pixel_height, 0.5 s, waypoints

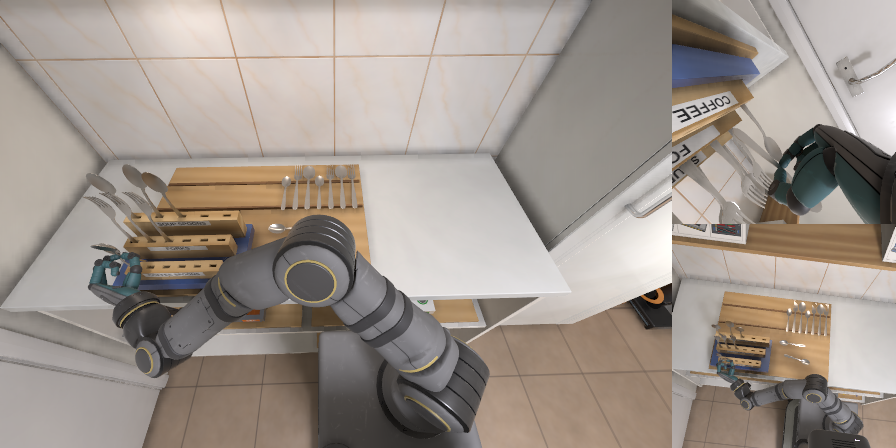R -408 431 258, -17 -20 97, -98 -1 -18, 0, tips 14 31 90, 16 46 92, 6 37 55. Base. Head -2 53. Camera 594, 0 80 60, 100 0 0

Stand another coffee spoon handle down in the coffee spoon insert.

R119251163501500499500t500502499i501497498m500500500 B500500500
